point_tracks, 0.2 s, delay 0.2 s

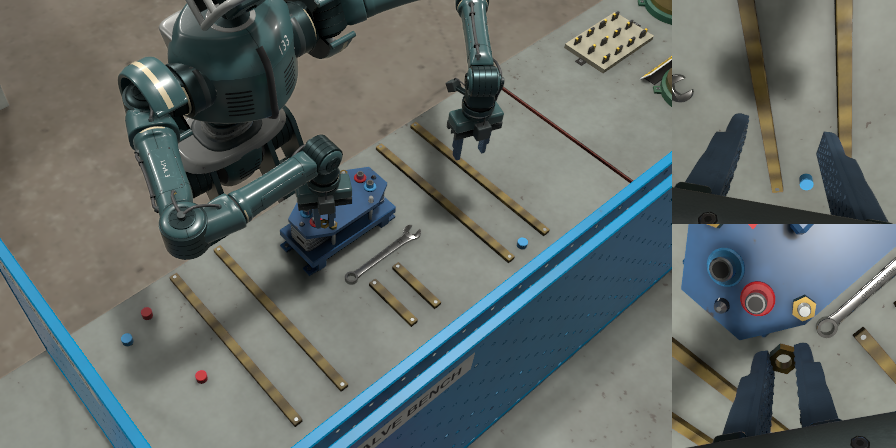R -25 -7 1739, 0 61 79, 99 -13 9, 17. L 301 -166 1844, 0 61 79, 94 -27 21, 52. Base. Camera 2364, 0 -61 -80
0: (322.4, 183.4, 1.644)
1: (314.7, 221.0, 1.737)
2: (331.9, 218.7, 1.741)
10: (475.9, 111.1, 1.749)
11: (482.9, 145.3, 1.851)
12: (453.9, 153.2, 1.836)
base: (0.000, 0.000, 0.000)

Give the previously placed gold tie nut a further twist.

0: (348.4, 160.4, 1.661)
1: (343.7, 199.2, 1.754)
2: (352.2, 195.9, 1.759)
10: (481.2, 117.7, 1.770)
11: (483.2, 146.4, 1.881)
12: (464.3, 163.8, 1.850)
